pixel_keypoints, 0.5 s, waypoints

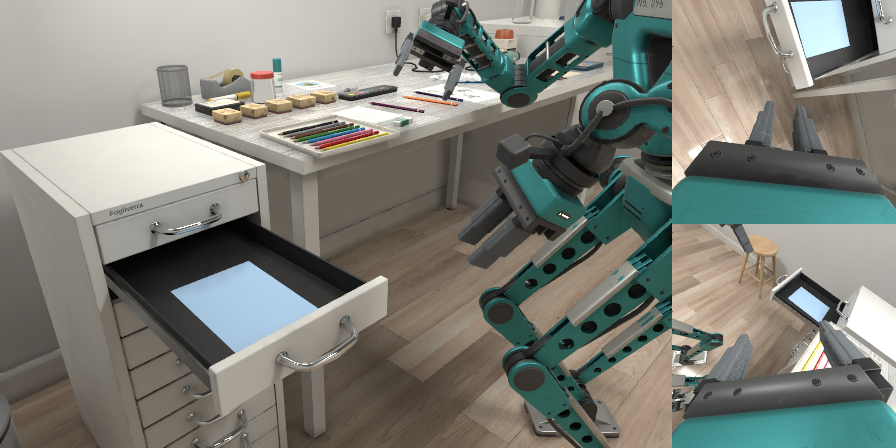R 167 -274 963, -34 81 -49, -90 -42 -8, 94. L 172 27 619, -53 65 55, -15 -71 69, 29. Camera 1041, -2 -90 -43

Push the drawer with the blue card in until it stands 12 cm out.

R601224500 L647560587577608576577628611
